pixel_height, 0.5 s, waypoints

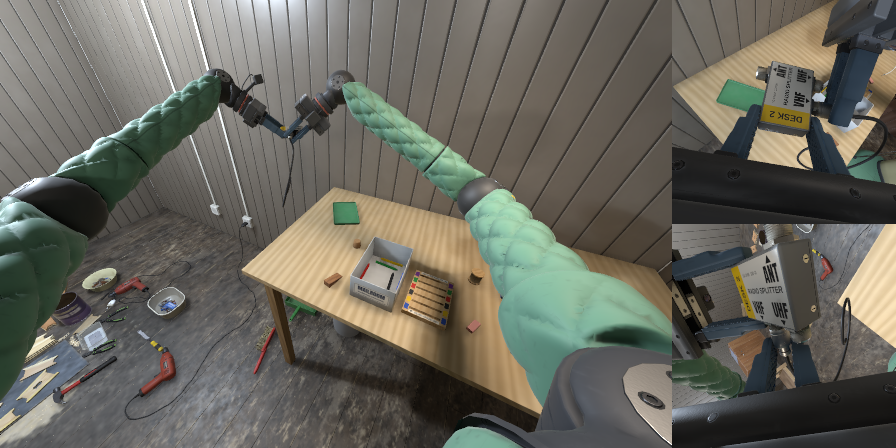R -143 234 768, -76 64 -11, 63 77 9, 17. L -181 231 820, 77 63 11, 14 0 -99, 50. Camera 686, 0 60 80, 100 0 0

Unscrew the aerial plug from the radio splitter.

R290136452498500514515 L281131452502500488490
